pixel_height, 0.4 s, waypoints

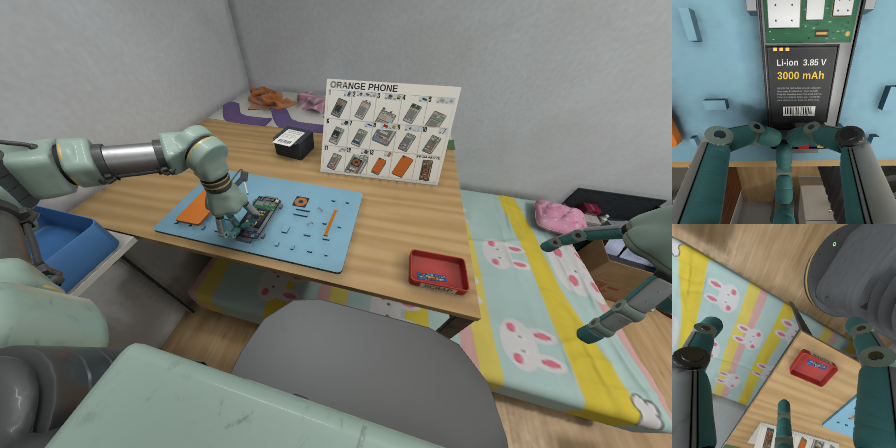R 377 303 141, 0 100 0, -97 0 26, 142, tips 0 -82 147, 71 41 147, -71 41 147. L -265 473 400, 0 100 -1, 97 0 26, 8, tips 0 12 132, 11 -6 133, -10 -6 133. Base. Camera 500, 0 75 66, 100 0 0

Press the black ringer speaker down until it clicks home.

R599289198 L240231016500499500501t500501501i500500500m500500500 B500500500
